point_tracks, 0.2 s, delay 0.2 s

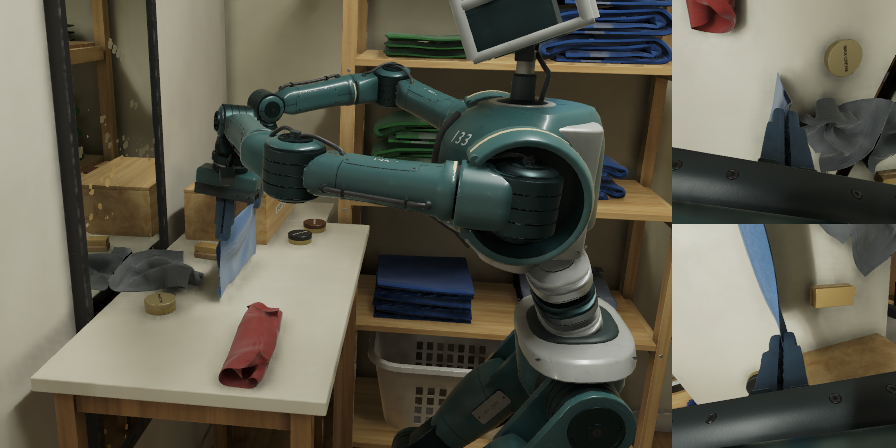R -176 -48 1497, -15 93 33, -98 -19 9, 2. L -210 16 1290, -15 94 31, -98 -20 10, 2. Base. Camera 542, 2 -95 -30
0: (259.7, 146.7, 1.458)
1: (258.4, 201.5, 1.496)
2: (248.3, 199.6, 1.498)
10: (229.0, 169.5, 1.252)
11: (216.3, 230.4, 1.291)
12: (227.8, 232.8, 1.288)
base: (0.000, 0.000, 0.000)

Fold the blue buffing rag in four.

0: (259.8, 146.7, 1.458)
1: (257.8, 201.4, 1.497)
2: (248.9, 199.6, 1.498)
10: (229.1, 169.5, 1.252)
11: (216.9, 230.6, 1.291)
12: (227.2, 232.7, 1.289)
